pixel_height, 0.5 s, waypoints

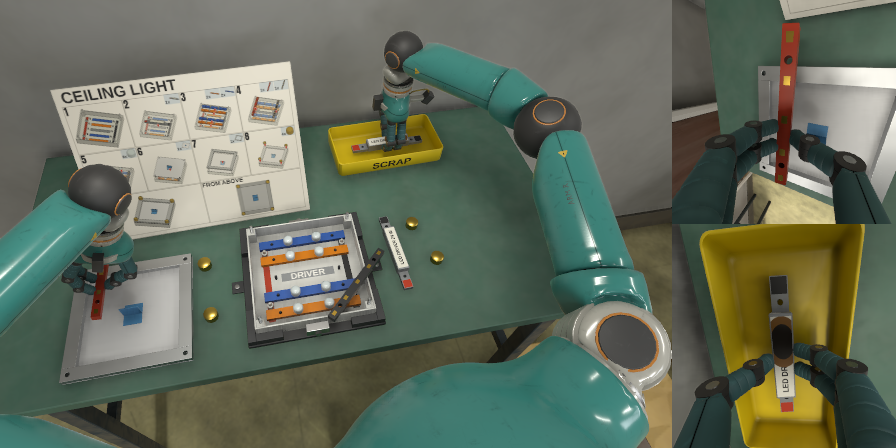R 129 702 754, -1 100 8, 22 8 -97, 18, tips 0 -18 145, 12 17 147, -12 17 146. L -387 657 351, -37 93 -7, 91 38 18, 8, tips 0 13 145, 12 -12 146, -12 -12 145. Base. Camera 738, 1 81 59, 100 -1 0

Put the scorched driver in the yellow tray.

R386140030500500500485t500511496i500490497m500492497 L100282081500500500492t500472483i500524488m500523489 B499501500
